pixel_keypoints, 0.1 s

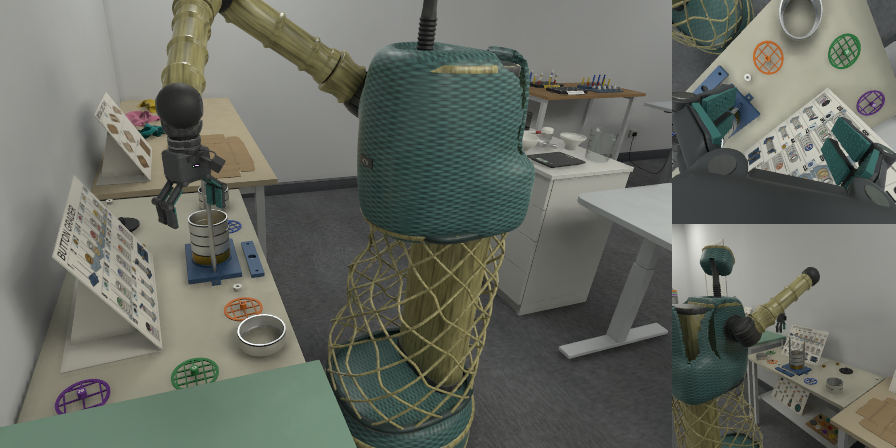R -304 -20 982, -3 89 46, -59 36 -73, 112. Base. Camera 698, 4 -89 -45

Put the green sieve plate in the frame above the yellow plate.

R350435464382500467330534463
